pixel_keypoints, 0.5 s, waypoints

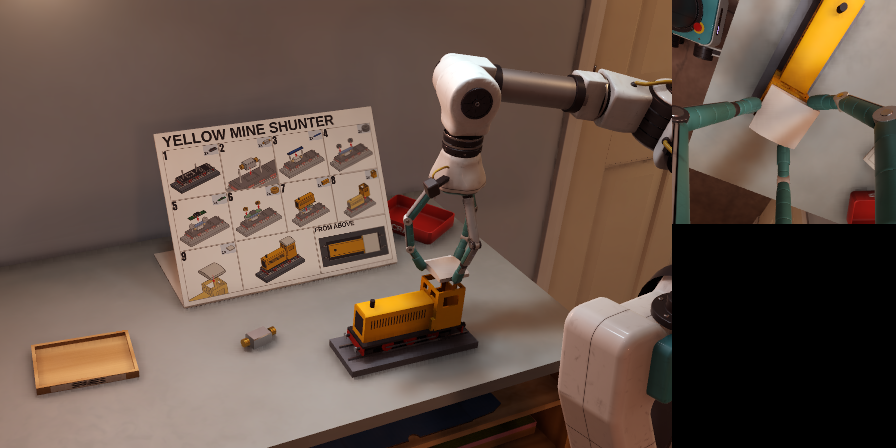R 175 67 1417, -6 87 48, -40 -46 79, 57, tips 0 -34 199, 31 17 199, -31 17 199. Camera 878, 5 -87 -48

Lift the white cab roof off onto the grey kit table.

R616442568616548570598522560t500506499i489495498m511494498
